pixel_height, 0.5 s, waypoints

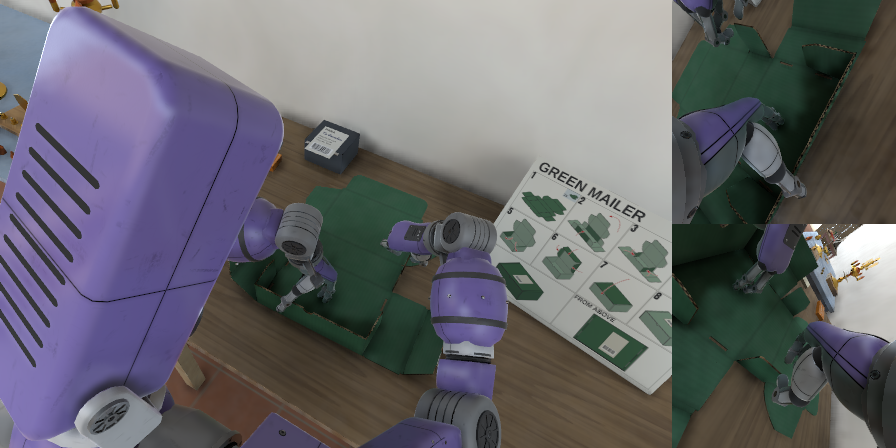R 197 711 503, 22 94 27, -88 7 48, 10, tips 17 29 106, 17 65 108, 6 43 74, -10 40 66. L -20 746 407, -39 88 -25, -73 -47 -49, 96, tips 15 10 123, 24 -106 124, 6 -104 125, -10 -40 66. Base. Camera 788, 5 77 64, 100 -6 0

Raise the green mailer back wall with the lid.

R403262051499499501492t500504500i501491500m500500500r500500500 L302302033497501502500t499498500i500499500m502471491r500500500 B500500500
